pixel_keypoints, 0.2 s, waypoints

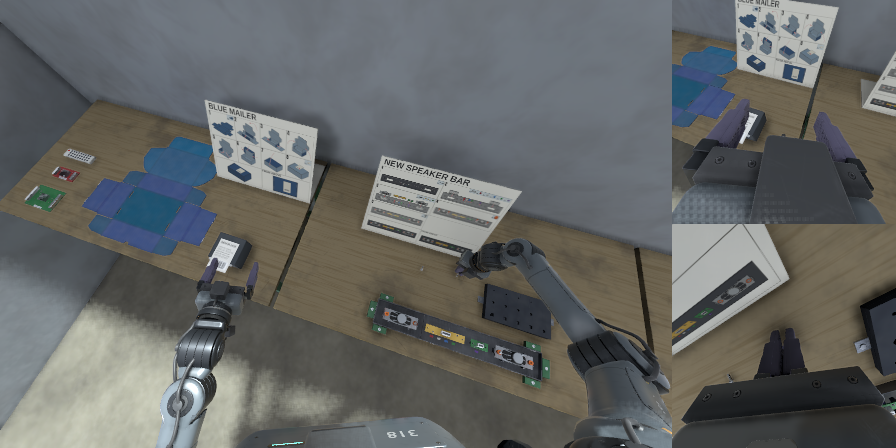R 475 177 919, 0 37 93, 79 57 -23, 8. L -266 113 638, 0 -65 76, 99 13 11, 94. Base. Head -4 68. Camera 945, 0 -38 -93

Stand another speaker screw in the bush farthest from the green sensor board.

R643555410623564421626568424 L382623498421565500377558500 B500500500
